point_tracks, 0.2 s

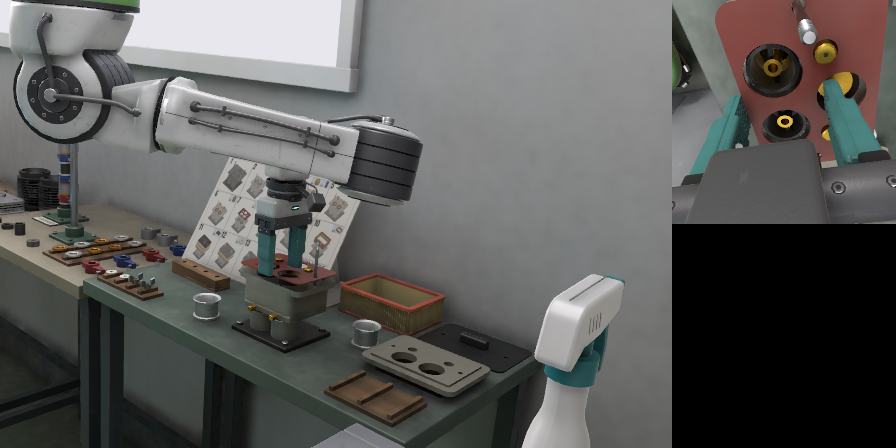R -98 71 1218, -9 97 24, 65 -13 75, 62. Base. Camera 1306, 8 -97 -24
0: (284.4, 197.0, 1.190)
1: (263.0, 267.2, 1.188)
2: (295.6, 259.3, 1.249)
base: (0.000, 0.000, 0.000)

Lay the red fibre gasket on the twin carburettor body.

0: (283.8, 203.5, 1.192)
1: (264.5, 273.1, 1.193)
2: (293.2, 265.8, 1.247)
